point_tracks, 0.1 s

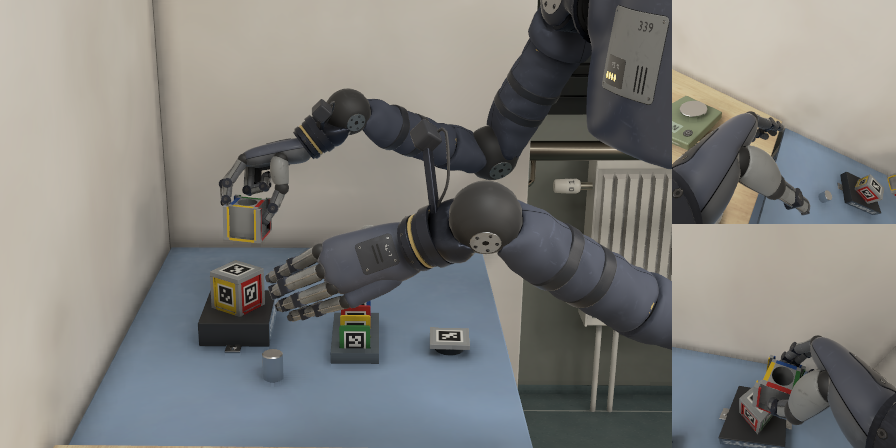R -138 -20 1624, -28 96 -7, -95 -27 17, 42, tips 15 18 124, 24 75 125, 6 74 125, -11 42 56, -22 42 51. L -15 50 1176, -35 23 91, 88 -24 40, 96, tips 15 12 123, 21 -106 124, 4 -106 125, -13 -107 122, -28 -104 102. Camera 718, -1 -94 -34
0: (268.9, 137.4, 1.632)
1: (265.6, 215.6, 1.619)
2: (228.5, 205.1, 1.629)
3: (0.015, 0.018, 0.124)
4: (0.024, 0.075, 0.125)
5: (0.006, 0.074, 0.125)
6: (-0.011, 0.042, 0.056)
7: (-0.022, 0.042, 0.051)
10: (361.0, 244.3, 1.067)
11: (366.4, 254.0, 1.199)
12: (275.4, 280.5, 1.153)
13: (0.015, 0.012, 0.123)
14: (0.021, -0.106, 0.124)
15: (0.004, -0.106, 0.125)
16: (-0.013, -0.107, 0.122)
17: (-0.028, -0.104, 0.102)

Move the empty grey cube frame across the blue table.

0: (282.2, 148.4, 1.595)
1: (280.0, 227.4, 1.580)
2: (249.9, 220.8, 1.581)
3: (0.019, 0.046, 0.117)
4: (0.023, 0.061, 0.122)
5: (0.005, 0.061, 0.121)
6: (-0.011, 0.043, 0.055)
10: (361.3, 244.3, 1.067)
11: (366.5, 254.1, 1.199)
12: (275.6, 280.6, 1.153)
